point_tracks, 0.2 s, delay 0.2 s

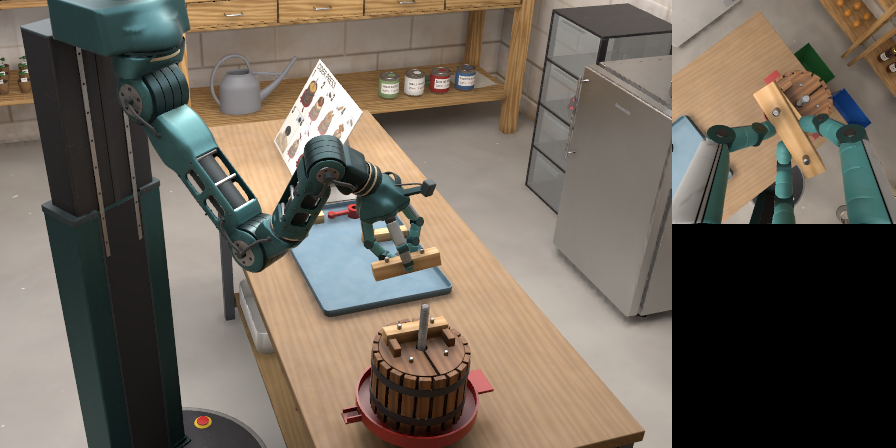R 120 59 1453, 37 86 35, -73 50 -47, 26, tips 0 -18 150, 25 14 152, -15 9 150. Base. Camera 1143, 2 -86 -52
0: (379.0, 197.4, 1.411)
1: (412.1, 249.9, 1.463)
2: (394.0, 263.5, 1.442)
3: (0.000, -0.018, 0.150)
4: (0.025, 0.014, 0.152)
5: (-0.015, 0.009, 0.150)
base: (0.000, 0.000, 0.000)

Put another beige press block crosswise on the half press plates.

0: (414.2, 225.8, 1.352)
1: (431.9, 280.1, 1.419)
2: (420.4, 289.7, 1.402)
3: (0.000, -0.014, 0.148)
4: (0.010, 0.006, 0.146)
5: (-0.008, 0.005, 0.147)
